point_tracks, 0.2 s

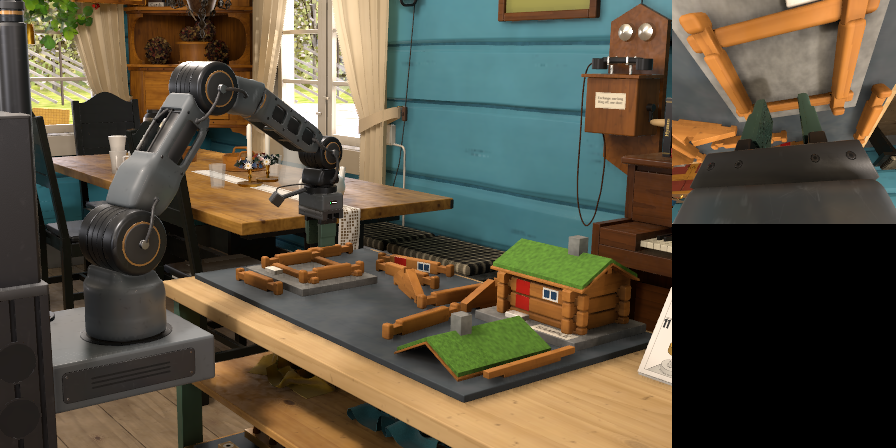R -33 32 1897, 0 98 19, -57 -16 81, 34. Base. Camera 487, 0 -98 -19
0: (319.5, 182.8, 1.873)
1: (326.7, 240.2, 1.875)
2: (312.8, 235.9, 1.918)
base: (0.000, 0.000, 0.000)

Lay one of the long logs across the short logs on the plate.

0: (339.4, 185.1, 1.839)
1: (346.9, 243.6, 1.840)
2: (332.2, 239.2, 1.884)
